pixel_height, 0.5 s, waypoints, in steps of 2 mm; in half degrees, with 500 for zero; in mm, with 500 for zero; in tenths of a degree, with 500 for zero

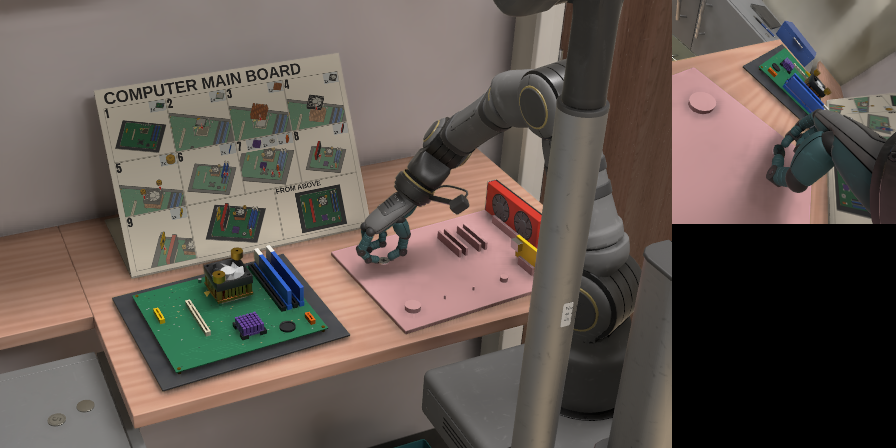R 84 933 1406, 0 100 0, -95 0 -31, 7, tips 15 25 91, 15 51 92, 6 37 54. Base. Camera 1831, 1 52 85, 100 -1 0

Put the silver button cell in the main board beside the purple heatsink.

R303294462500446500493t500503498i501495498m500500500 B500500500
